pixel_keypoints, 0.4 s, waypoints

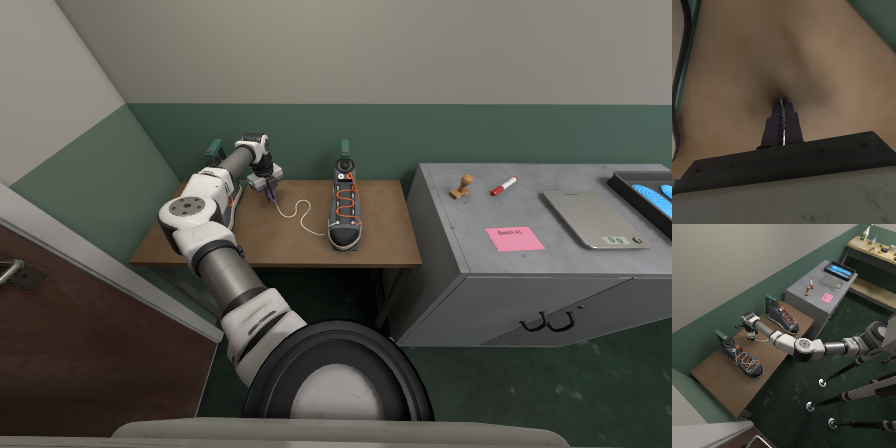R -241 -97 843, -1 63 77, 70 -55 46, 5. Base. Camera 603, 0 -63 -77

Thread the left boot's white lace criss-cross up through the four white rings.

R429422497432464495440458501 B500500500
